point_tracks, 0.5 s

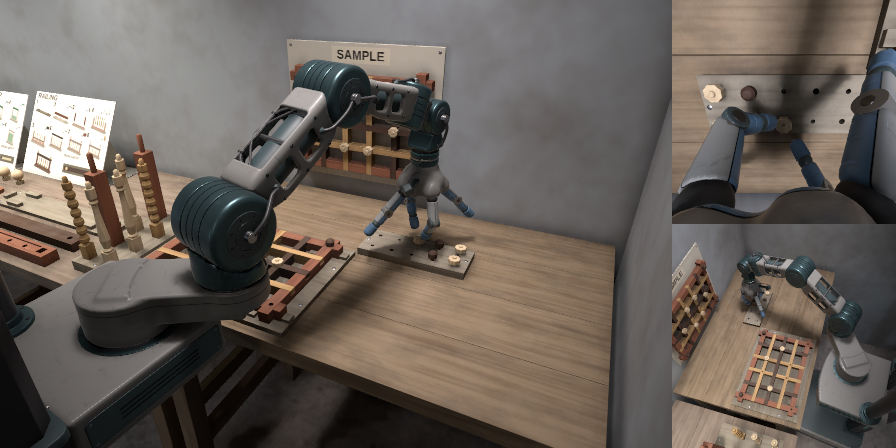R 192 8 1105, 3 88 48, -30 -45 84, 32, tips 0 -25 157, 124 0 138, 0 26 157, -124 0 138. Base. Camera 1410, -3 -87 -48
0: (422.1, 178.3, 1.047)
1: (424.2, 232.0, 1.083)
2: (414.1, 221.5, 1.127)
3: (0.000, -0.025, 0.157)
4: (0.124, 0.000, 0.138)
5: (0.000, 0.026, 0.157)
6: (-0.124, 0.000, 0.138)
base: (0.000, 0.000, 0.000)

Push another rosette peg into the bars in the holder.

0: (421.5, 187.2, 1.056)
1: (423.7, 240.2, 1.093)
2: (413.7, 229.5, 1.136)
5: (0.000, 0.025, 0.157)
